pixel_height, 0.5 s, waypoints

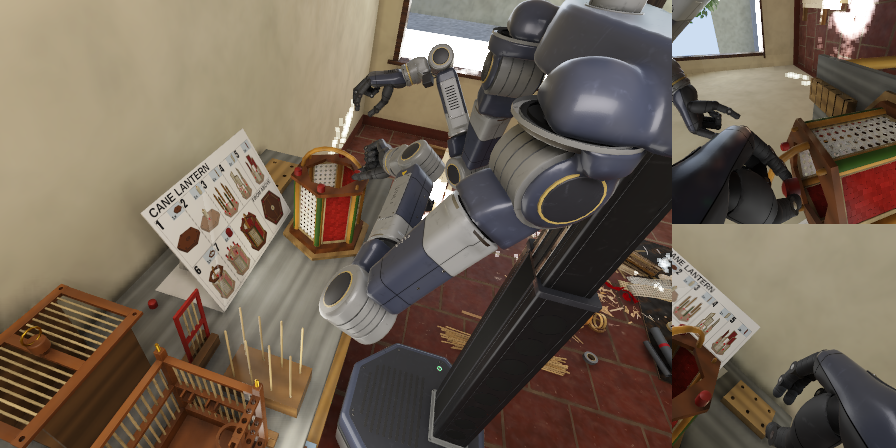R 119 399 986, -37 93 3, -92 -37 8, 27, tips 15 26 124, 24 67 126, 7 67 125, -10 40 66, -21 39 60. L 101 466 746, -71 61 35, -43 1 -90, 7, tips 16 -30 124, 16 -60 126, 7 -44 68, -10 -41 61, -22 -40 55. Base. Camera 735, 6 65 76, 100 -9 0

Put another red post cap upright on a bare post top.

R364108337500500500501t500500500i500500500m500500500r500500500l500500500 L359177251502502502493t501495499i501505498m500500499r500500499l500499499 B500500500
